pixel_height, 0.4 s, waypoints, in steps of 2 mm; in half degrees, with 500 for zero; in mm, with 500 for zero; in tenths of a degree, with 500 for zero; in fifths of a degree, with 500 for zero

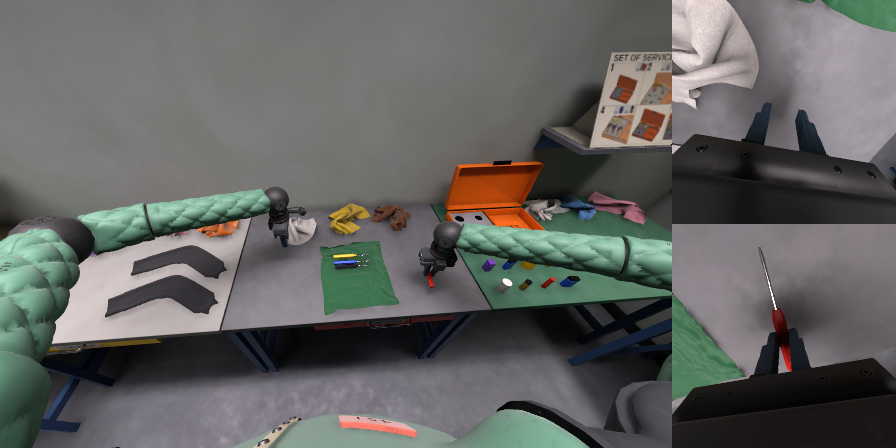R 349 720 472, 0 100 0, 100 0 -7, 15. L -206 683 602, 0 100 -1, 8 -1 -100, 35. Base. Head -5 44. Camera 1581, 0 70 71, 100 0 0

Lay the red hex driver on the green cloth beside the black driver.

R404269434500557500495 L284239449500500500500
